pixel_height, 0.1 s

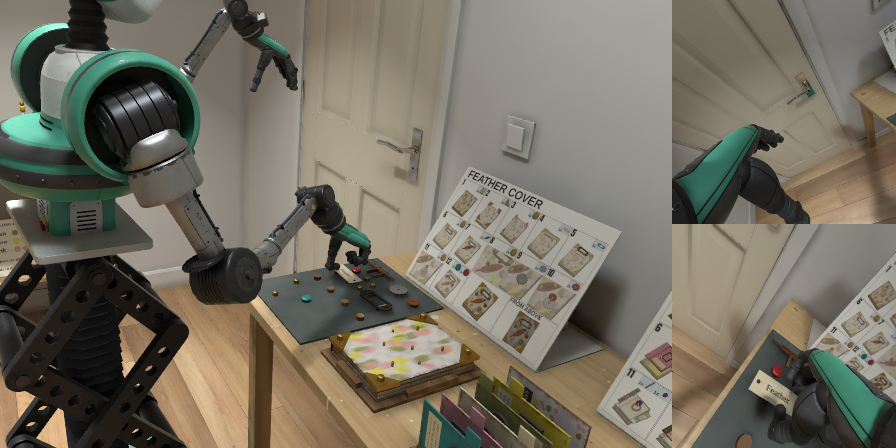R 66 629 1268, -2 100 0, 87 2 49, 22, tips 17 21 107, 17 73 108, 6 43 74, -9 41 66, -21 39 59. L -141 268 1569, 0 100 0, -81 0 -58, 96, tips 15 12 123, 21 -106 124, 4 -106 125, -13 -107 122, -28 -104 102. Base. Camera 651, 2 38 93, 100 -7 0

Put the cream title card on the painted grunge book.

R345272013t500500500i500500500m500500499l500499500 L273086382 B500500500
